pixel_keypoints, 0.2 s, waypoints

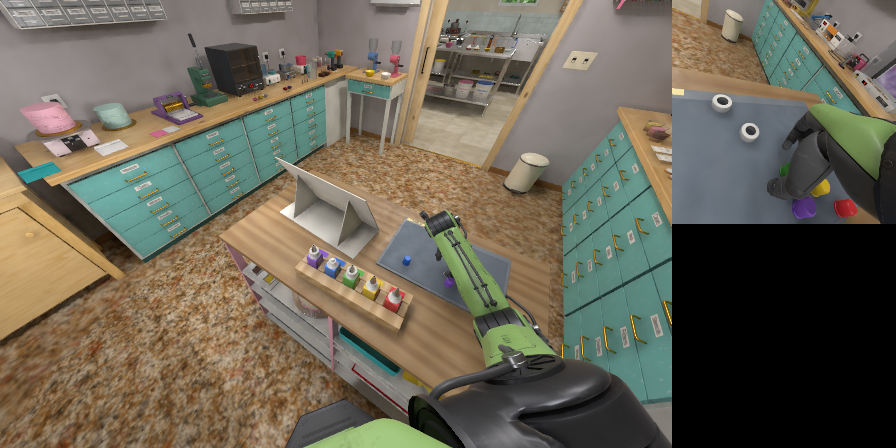R 389 113 784, 0 70 72, 98 -16 15, 29, tips 15 16 124, 15 78 126, 6 43 74, -10 40 66. Base. Head -17 46. Camera 709, 0 -70 -72

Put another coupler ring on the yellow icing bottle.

R623512500t500501500i500499500m500500500r500500500 B500500446
